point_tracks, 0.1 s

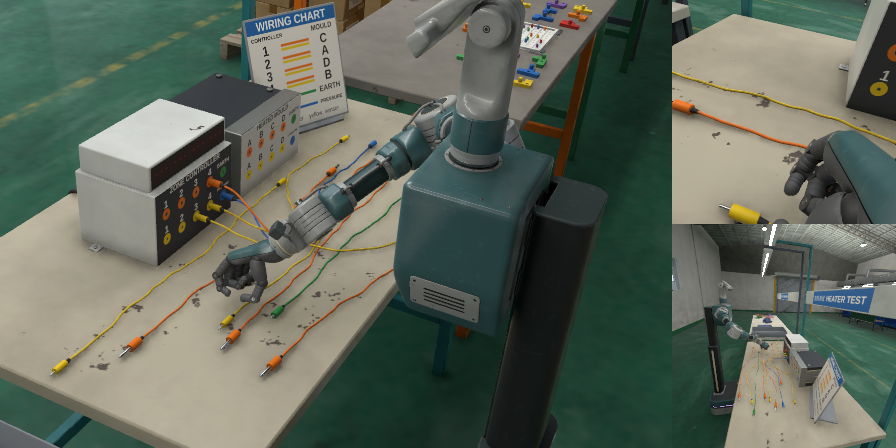R -196 148 1752, -27 96 10, -89 -29 35, 11, tips 17 29 106, 18 66 107, 7 43 74, -10 40 66, -21 39 59. Base. Camera 1948, 7 -85 -53
0: (250.1, 240.4, 1.741)
1: (240.5, 302.2, 1.747)
2: (227.0, 297.1, 1.758)
3: (0.017, 0.029, 0.106)
4: (0.018, 0.066, 0.107)
5: (0.007, 0.043, 0.074)
6: (-0.010, 0.040, 0.066)
7: (-0.021, 0.039, 0.059)
base: (0.000, 0.000, 0.000)

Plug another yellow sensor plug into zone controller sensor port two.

0: (248.3, 244.0, 1.739)
1: (238.7, 305.9, 1.745)
2: (225.2, 300.8, 1.756)
3: (0.016, 0.029, 0.105)
4: (0.018, 0.065, 0.107)
